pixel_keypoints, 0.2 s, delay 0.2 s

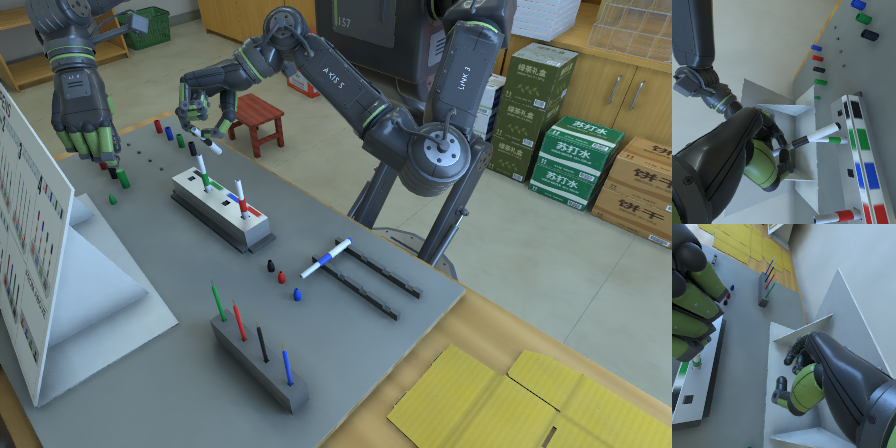R -346 -101 701, 4 75 66, 32 62 -72, 9, tips 18 30 106, 18 65 107, 6 43 74, -10 40 66, -22 39 60. L -229 -140 729, -30 95 9, 94 31 -11, 0, tips 17 -36 106, 19 -53 108, 7 -45 63, -10 -42 56, -22 -42 51. Base. Camera 1361, -3 -75 -66

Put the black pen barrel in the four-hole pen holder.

R250296500282395502281412497t500500500i500500500m500500500r500500499l501500500 L386282594344355531335347541t501495497i501506497m500500500r500500500l500500500 B500500500
